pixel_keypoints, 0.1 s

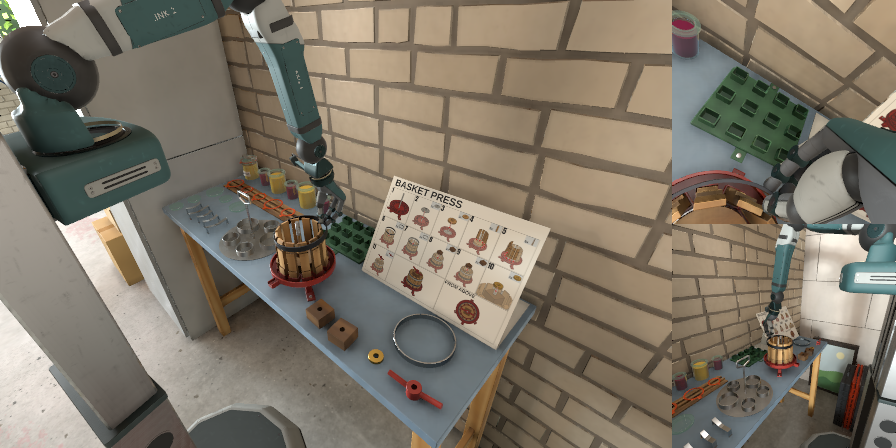R -33 -12 1012, -29 88 39, 82 1 57, 0, tips 15 38 124, 24 53 125, 6 54 124. Base. Camera 1535, -7 -83 -55

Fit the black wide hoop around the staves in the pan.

R499436500485492500490493500t502515495i500497499m499495498 B500500500
